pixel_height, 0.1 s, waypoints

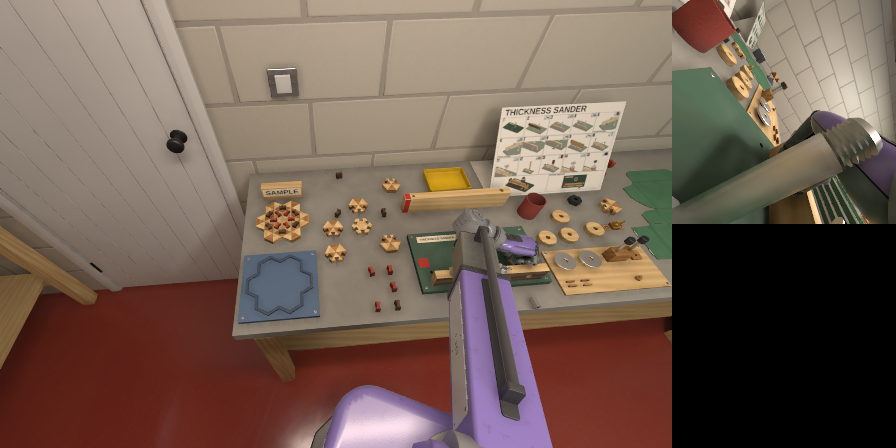R 544 784 450, 43 83 -36, 89 -45 4, 0, tips 15 35 121, 16 62 122, 7 36 84, -8 31 76, -18 32 69. Base. Camera 831, 0 80 60, 100 0 0

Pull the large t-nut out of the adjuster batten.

R523264045500500500500t504529486i505471488m500497495r500499495l502500495 B500500500
